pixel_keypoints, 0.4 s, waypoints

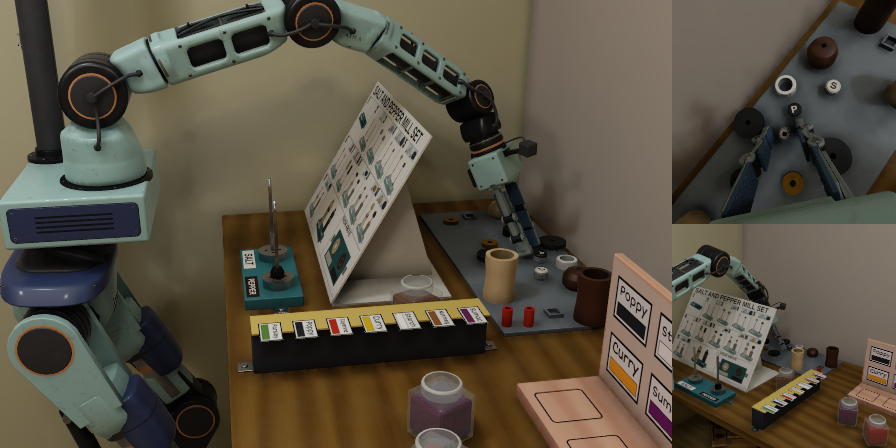R 356 31 1469, 40 91 12, -49 32 -81, 39. Base. Camera 599, -1 -93 -36

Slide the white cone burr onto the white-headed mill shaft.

R664437501690520495685530507 B500500500
